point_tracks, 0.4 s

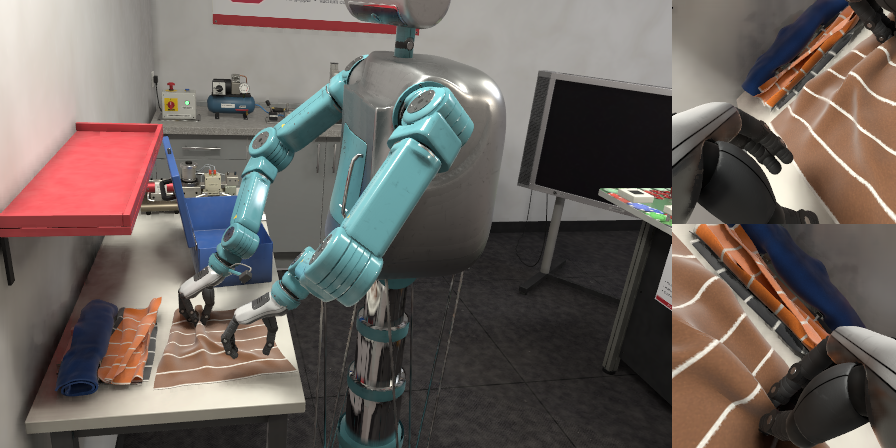R -332 231 1390, -6 93 37, -96 5 -29, 0, tips 15 34 125, 23 48 125, 5 50 126. L -177 259 1206, -11 93 36, 98 4 21, 49, tips 15 -15 124, 21 -79 125, 4 -79 126. Base. Camera 768, 6 -93 -37
0: (194.8, 274.8, 1.346)
1: (200.3, 319.3, 1.393)
2: (191.8, 320.1, 1.387)
3: (0.015, 0.034, 0.125)
4: (0.023, 0.048, 0.125)
5: (0.005, 0.050, 0.126)
10: (253.3, 297.2, 1.162)
11: (266.3, 347.9, 1.213)
12: (232.7, 348.2, 1.199)
13: (0.015, -0.015, 0.124)
14: (0.021, -0.079, 0.125)
15: (0.004, -0.079, 0.126)
base: (0.000, 0.000, 0.000)

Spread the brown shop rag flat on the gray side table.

0: (199.0, 270.2, 1.345)
1: (199.0, 315.5, 1.389)
2: (190.4, 315.5, 1.383)
3: (0.018, 0.059, 0.116)
4: (0.020, 0.036, 0.119)
5: (0.004, 0.043, 0.122)
10: (252.9, 297.3, 1.162)
11: (266.1, 348.0, 1.213)
12: (232.3, 348.3, 1.199)
15: (0.004, -0.079, 0.125)
